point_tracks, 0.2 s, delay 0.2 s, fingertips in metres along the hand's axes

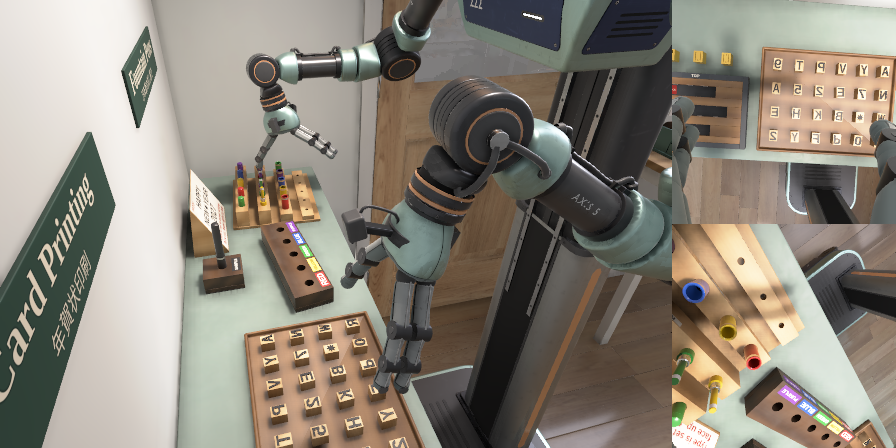R -99 -150 1090, 28 83 47, 92 -10 -38, 126, tips 0 -102 126, 12 102 129, -12 102 129. L 37 107 476, -36 82 44, -26 -54 80, 126, tips 0 75 145, 12 -74 147, -12 -74 147. Base. Camera 625, 0 -83 -56
0: (278.9, 117.5, 1.033)
1: (270.1, 167.3, 1.117)
2: (321.9, 158.6, 1.062)
3 thumb: (0.000, -0.102, 0.126)
4 index: (0.012, 0.102, 0.129)
5 middle: (-0.012, 0.102, 0.129)
10: (417.4, 231.4, 0.423)
11: (349.2, 277.7, 0.534)
12: (393.5, 375.8, 0.418)
13 thumb: (0.000, 0.075, 0.145)
14 index: (0.012, -0.074, 0.147)
15 middle: (-0.012, -0.074, 0.147)
base: (0.000, 0.000, 0.000)

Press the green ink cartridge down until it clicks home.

0: (280.1, 123.3, 1.009)
1: (271.2, 173.8, 1.094)
2: (324.2, 165.0, 1.038)
5 middle: (-0.012, 0.103, 0.129)
10: (416.9, 232.3, 0.423)
11: (348.8, 278.4, 0.534)
12: (393.0, 376.7, 0.418)
